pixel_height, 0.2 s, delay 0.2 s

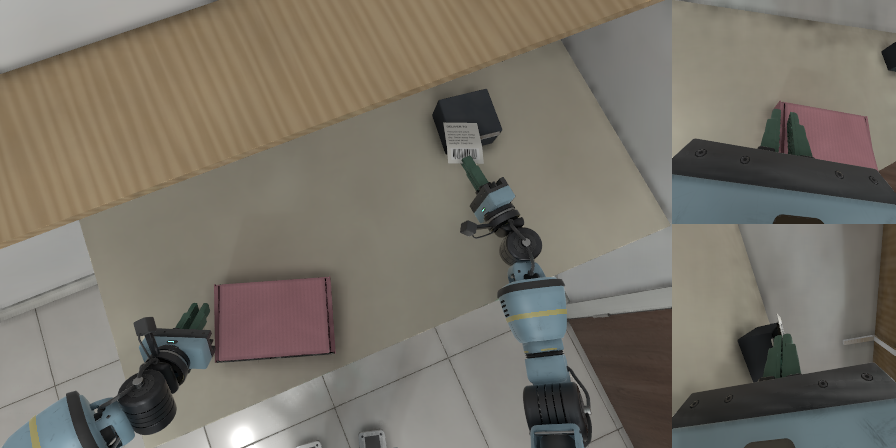R 290 963 376, -42 9 90, -1 -100 9, 0. L -250 916 60, 13 70 70, 99 -15 -3, 11. Base. Camera 1069, 1 97 24, 100 -1 0

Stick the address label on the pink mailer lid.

R469162150498499501501 L207306151487532512497 B500500500
